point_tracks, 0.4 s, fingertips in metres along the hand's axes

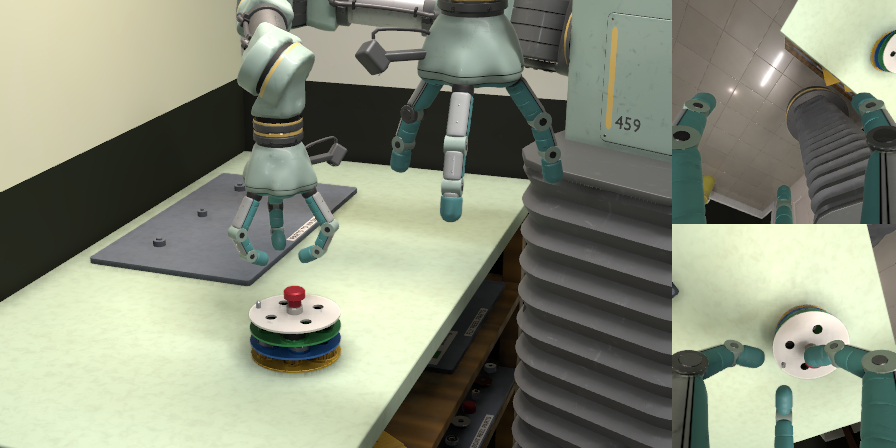R -67 41 1390, 1 94 34, 16 34 -93, 44, tips 0 -30 134, 26 15 135, -26 15 135. L 119 -43 1009, 1 94 34, -70 -24 68, 142, tips 0 82 147, 71 -41 147, -71 -41 147. Base. Camera 1430, -1 -94 -34
0: (278.3, 163.2, 1.349)
1: (278.2, 246.5, 1.420)
2: (284.1, 265.2, 1.360)
3 thumb: (0.000, -0.030, 0.134)
4 index: (0.026, 0.015, 0.135)
5 middle: (-0.026, 0.015, 0.135)
10: (470.4, 43.8, 0.968)
11: (400.8, 158.0, 1.064)
12: (540.4, 195.8, 0.954)
13 thumb: (0.000, 0.082, 0.147)
14 index: (0.071, -0.041, 0.147)
15 middle: (-0.071, -0.041, 0.147)
base: (0.000, 0.000, 0.000)

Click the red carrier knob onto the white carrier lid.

0: (250.0, 123.0, 1.433)
1: (259.4, 201.0, 1.512)
2: (247.5, 221.7, 1.437)
3 thumb: (0.000, -0.039, 0.141)
4 index: (0.033, 0.020, 0.140)
5 middle: (-0.034, 0.019, 0.140)
10: (470.3, 43.4, 0.968)
11: (400.7, 157.7, 1.064)
12: (540.2, 195.4, 0.955)
